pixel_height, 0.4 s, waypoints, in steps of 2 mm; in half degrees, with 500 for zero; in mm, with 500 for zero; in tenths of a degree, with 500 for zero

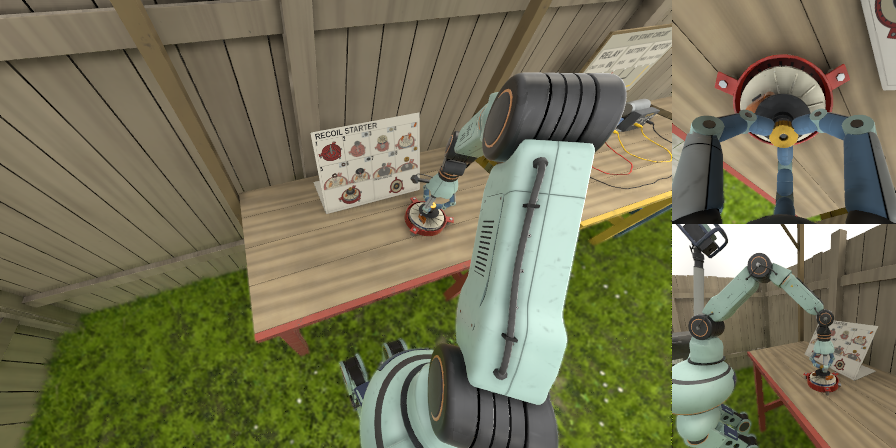R 342 616 528, 0 100 1, 70 -1 71, 23, tips 0 -20 131, 18 8 131, -16 11 131. Base. Camera 1492, 0 81 59, 100 0 0

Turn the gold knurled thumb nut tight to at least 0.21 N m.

R430206439500600501485t500509495i482494488m514490489
